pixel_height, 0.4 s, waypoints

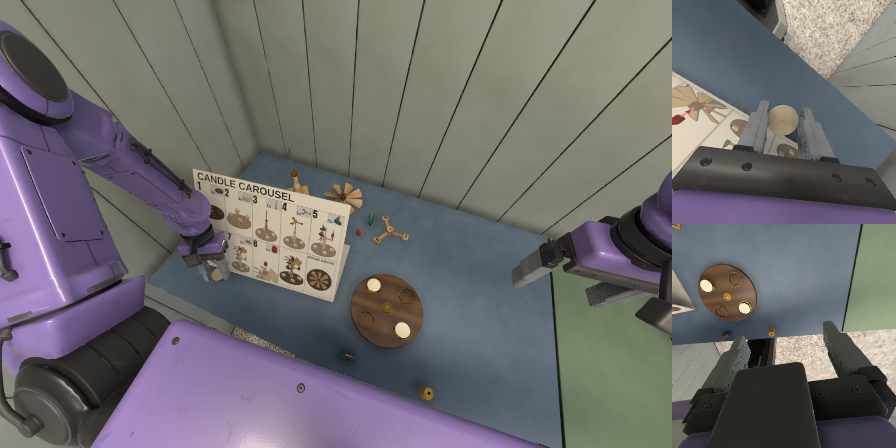R 330 355 129, 0 100 0, 96 0 -29, 94. L -323 629 262, 3 94 -34, -100 0 -10, 37. Base. Head 17 56. Camera 709, 0 83 56, 100 0 0

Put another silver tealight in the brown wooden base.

R557285354500500500500 L272287074500450499495 B500500500 E500500
